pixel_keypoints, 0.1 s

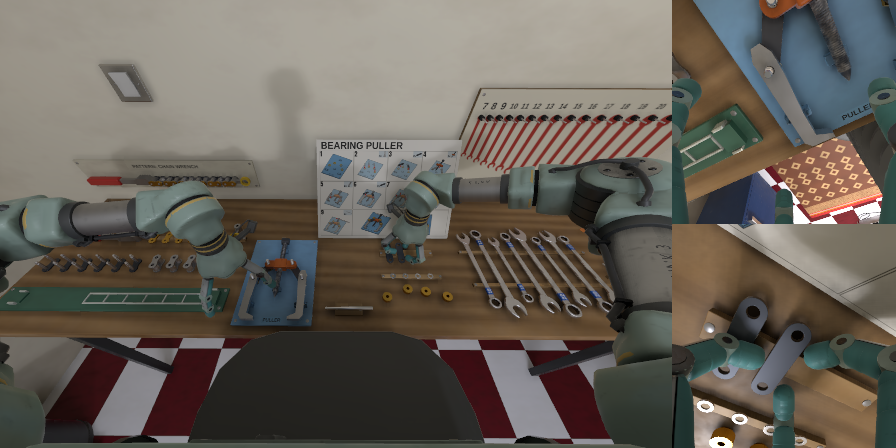R 201 88 685, -2 69 73, 100 2 1, 35, tips 0 -25 132, 22 13 133, -22 13 133. L -233 140 531, 0 68 73, 100 1 0, 142, tips 0 80 147, 68 -40 148, -68 -39 148. Base. Head 0 46. Camera 567, 0 -69 -73

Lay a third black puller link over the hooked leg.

R574503503554542502575543502t500499502i501500500m500500500 L383542501t500503499i502498499m497499499 B500500500
